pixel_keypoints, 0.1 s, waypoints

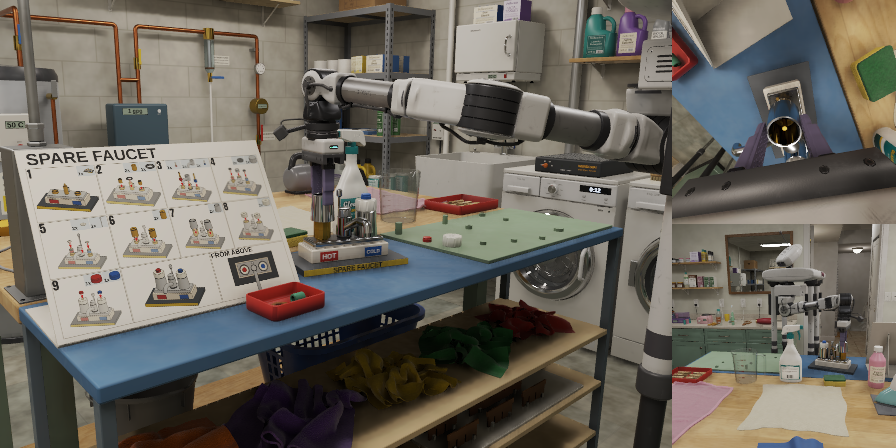R -28 -55 1224, 0 98 20, -42 -19 89, 45. Base. Camera 1208, 1 -98 -21

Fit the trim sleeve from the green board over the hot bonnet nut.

R485396506491486509480478504 B500500500
